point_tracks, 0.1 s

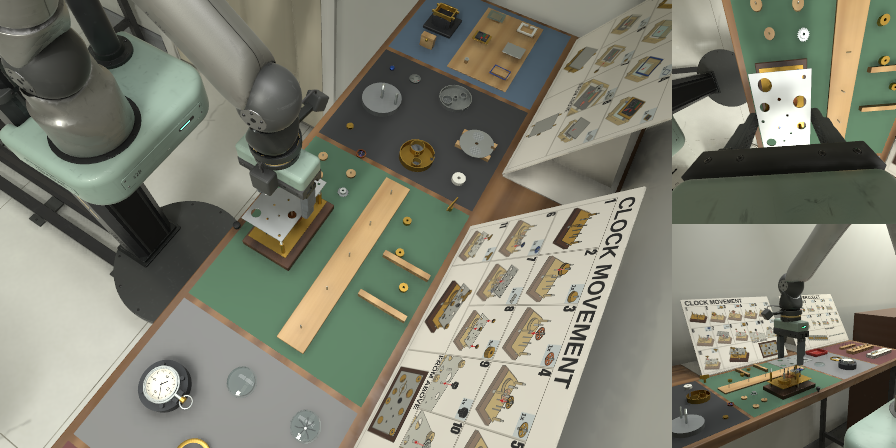R -81 -43 733, -1 46 89, 85 48 -23, 76. Base. Camera 1586, 1 -46 -89
0: (276.1, 150.4, 0.626)
1: (258.8, 181.8, 0.744)
2: (309.0, 210.3, 0.722)
base: (0.000, 0.000, 0.000)

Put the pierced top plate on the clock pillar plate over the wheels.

0: (277.1, 154.3, 0.634)
1: (262.2, 186.2, 0.751)
2: (306.6, 211.5, 0.731)
